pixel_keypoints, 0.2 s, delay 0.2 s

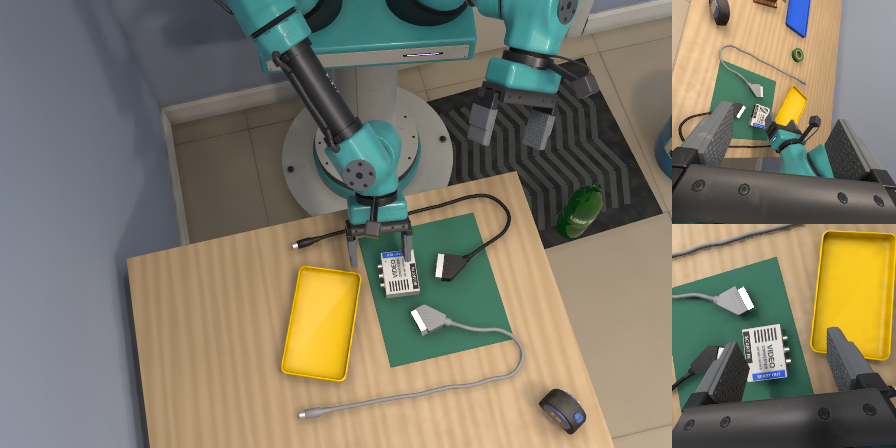R 75 51 1339, 8 90 42, -99 10 -4, 80. L 243 -124 1108, -18 94 29, -86 -1 -51, 94. Camera 1358, -5 -39 -92

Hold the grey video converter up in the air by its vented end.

R559473506591560507535570509 L691242500639364500699372500
